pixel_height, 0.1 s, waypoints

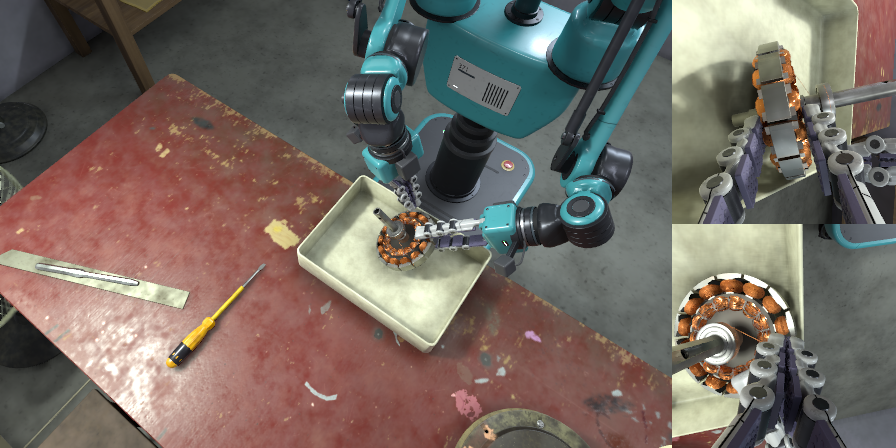R 140 715 438, 34 94 -7, 78 -24 59, 0. L 179 751 378, -79 59 18, -58 -81 13, 31. Camera 830, 0 88 48, 100 0 0

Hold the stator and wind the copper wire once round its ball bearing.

R413212127515542496501 L430237080500498501469
